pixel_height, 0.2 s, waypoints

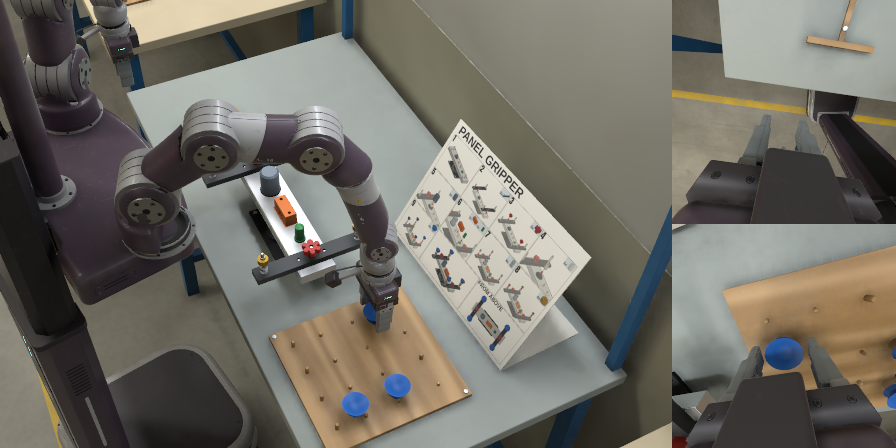R 81 1416 1032, 0 100 0, 40 0 -92, 64. L -491 1281 1613, 0 100 0, 39 0 -92, 37. Base. Camera 1448, 0 74 67, 100 0 0

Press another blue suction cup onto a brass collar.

R374311031499499500460 L124074167500501500500 B500500501
